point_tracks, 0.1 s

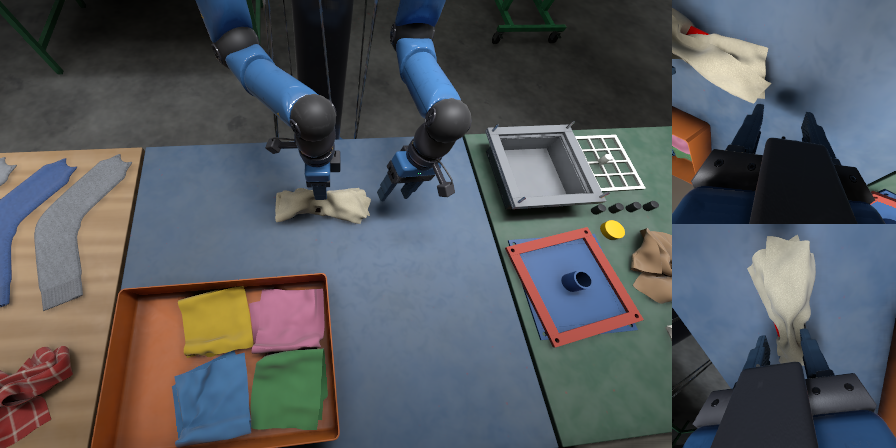R -36 -91 710, 1 38 92, 1 92 -38, 45. L 140 -75 723, -26 48 83, 92 -12 36, 56. Base. Camera 704, 6 -39 -92
0: (316.4, 154.0, 0.599)
1: (319.8, 172.3, 0.722)
2: (319.7, 196.5, 0.697)
10: (418.3, 158.5, 0.622)
11: (406.7, 190.4, 0.736)
12: (379.7, 193.1, 0.709)
base: (0.000, 0.000, 0.000)

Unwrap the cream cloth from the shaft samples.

10: (419.6, 157.6, 0.631)
11: (404.0, 189.7, 0.745)
12: (378.7, 192.2, 0.710)
